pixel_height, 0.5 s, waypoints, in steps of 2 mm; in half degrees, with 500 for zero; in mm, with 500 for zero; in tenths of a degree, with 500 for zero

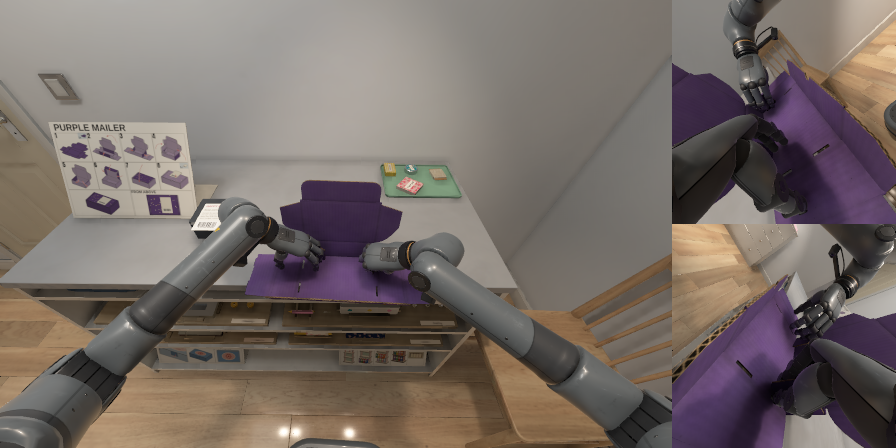R 102 579 411, -3 89 45, -98 -10 15, 0, tips 17 37 124, 24 50 125, 6 52 123, -13 51 121. L -101 565 410, -1 99 13, -100 0 -5, 75, tips 17 -1 124, 28 -92 125, 6 -93 125, -17 -92 121. Base. Camera 1450, 0 71 71, 100 0 0

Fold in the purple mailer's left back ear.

R372270426498500498500t504527488i499484493m500497498r500497498 L281265453496496483499t500500500i500499500m500500500r500499500 B500500500
